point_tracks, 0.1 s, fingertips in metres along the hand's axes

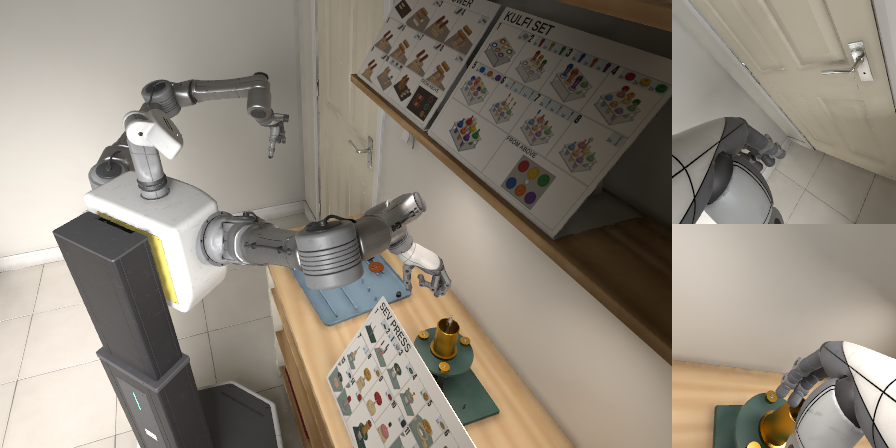R 224 163 1185, 3 81 58, 97 13 -23, 55, tips 13 16 134, 26 86 135, 7 86 135, -11 44 71. L -214 -279 1677, -1 81 59, -16 58 -80, 104, tips 9 10 133, 25 -112 135, 6 -113 135, -11 -113 131. Base. Camera 1083, 1 -81 -59
0: (426.3, 249.9, 1.116)
1: (407.7, 284.0, 1.194)
2: (437.0, 288.6, 1.177)
3 thumb: (0.013, 0.016, 0.134)
4 index: (0.026, 0.086, 0.135)
5 middle: (0.007, 0.086, 0.135)
6 ring: (-0.011, 0.044, 0.071)
10: (273.9, 115.2, 1.606)
11: (271.6, 154.2, 1.627)
12: (280.6, 139.0, 1.726)
13 thumb: (0.009, 0.010, 0.133)
14 index: (0.025, -0.112, 0.135)
15 middle: (0.006, -0.113, 0.135)
16 ring: (-0.011, -0.113, 0.131)
base: (0.000, 0.000, 0.000)

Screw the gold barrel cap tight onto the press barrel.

0: (409.1, 242.6, 1.160)
1: (388.3, 276.5, 1.236)
2: (423.3, 279.3, 1.224)
3 thumb: (0.011, 0.006, 0.133)
4 index: (0.026, 0.096, 0.135)
5 middle: (0.007, 0.096, 0.135)
10: (274.1, 115.2, 1.605)
11: (271.8, 154.2, 1.627)
12: (280.8, 139.0, 1.725)
